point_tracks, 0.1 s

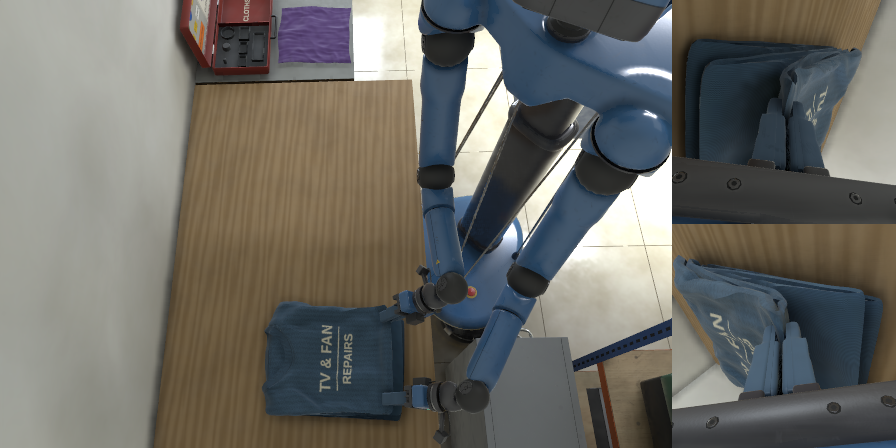R 134 245 1426, -63 42 66, 77 26 58, 7. L 131 436 1347, -79 22 57, -61 -32 -72, 7. Base. Camera 1499, -3 -39 -92
0: (419.0, 301.4, 1.347)
1: (382.0, 315.2, 1.418)
2: (389.3, 316.8, 1.434)
10: (430.6, 396.5, 1.278)
11: (384.7, 397.8, 1.337)
12: (390.6, 398.8, 1.356)
base: (0.000, 0.000, 0.000)

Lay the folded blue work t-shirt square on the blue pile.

0: (420.0, 301.4, 1.348)
1: (383.2, 315.3, 1.419)
2: (390.3, 316.9, 1.434)
10: (431.6, 396.7, 1.280)
11: (385.8, 398.1, 1.339)
12: (391.5, 399.0, 1.358)
